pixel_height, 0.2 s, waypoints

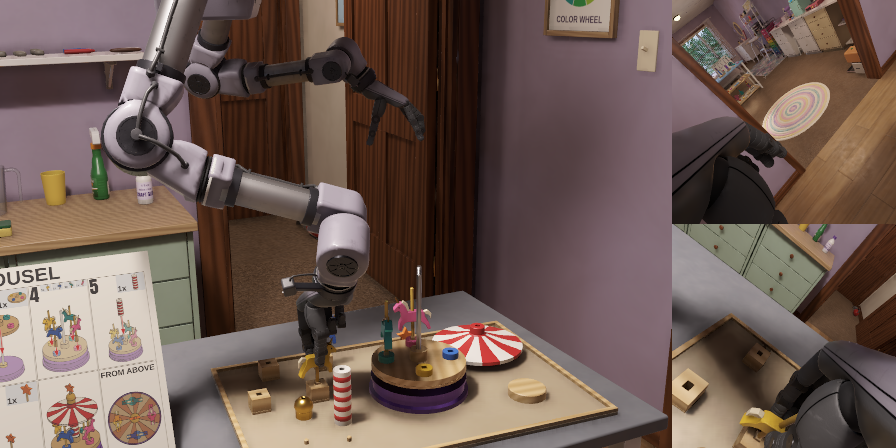R -43 531 1103, 2 100 -6, -34 6 94, 11, tips 15 32 124, 21 58 126, 5 59 125, -11 40 66, -27 38 59. L 131 302 1762, 7 100 0, -99 7 -7, 96, tips 15 12 123, 26 -105 124, 5 -106 125, -16 -106 122, -40 -102 103. Base. Camera 612, -1 28 96, 100 2 0

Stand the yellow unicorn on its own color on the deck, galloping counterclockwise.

R315353082500500500495t500501500i500498499m500495500r500500500l500500500 B500500500
